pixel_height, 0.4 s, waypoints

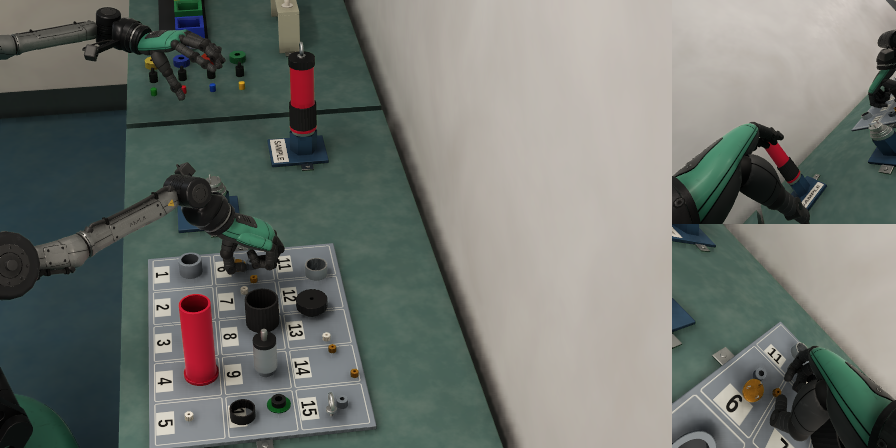R -146 1163 1515, -1 100 -1, 94 1 34, 11, tips 18 29 106, 18 66 108, 6 44 74, -10 40 66, -21 39 60. L -278 1030 1956, 64 70 -32, -63 71 31, 96, tips 15 12 123, 21 -106 124, 4 -106 125, -12 -107 122, -28 -104 102. Base. Camera 1184, 0 58 82, 100 0 0

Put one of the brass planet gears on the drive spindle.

R254281000501500500501t500499500i500500500m499500500r499500499l500501500 L195079154 B500500500
